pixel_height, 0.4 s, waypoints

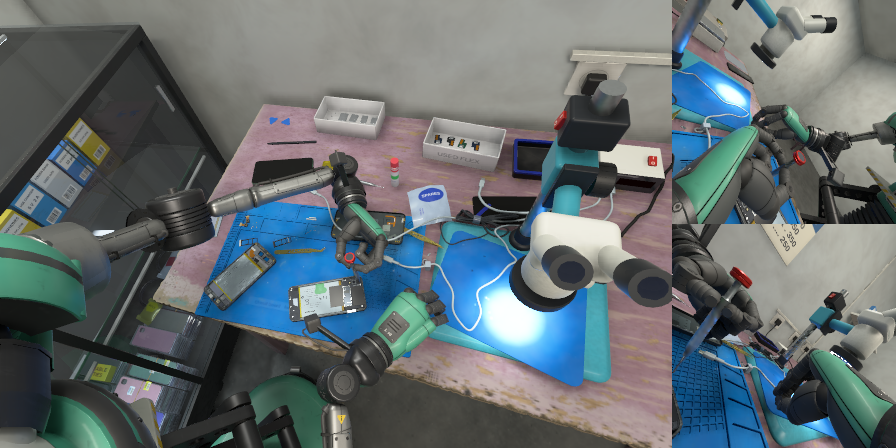R 61 646 214, 49 79 37, 56 -61 56, 0, tips 13 39 123, 21 48 125, 4 50 125, -12 51 122, -28 53 109. L -64 600 266, -43 14 -89, -90 -2 43, 0, tips 17 -37 106, 19 -53 108, 6 -46 62, -10 -43 56, -22 -42 51. Camera 694, -13 84 52, 99 15 0

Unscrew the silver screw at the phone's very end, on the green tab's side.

R423304048500500500501t501503500i501502500m500500500r500500500l500501500 L351273089500503500501t502486493i503516488m500500501r500500500l500500500
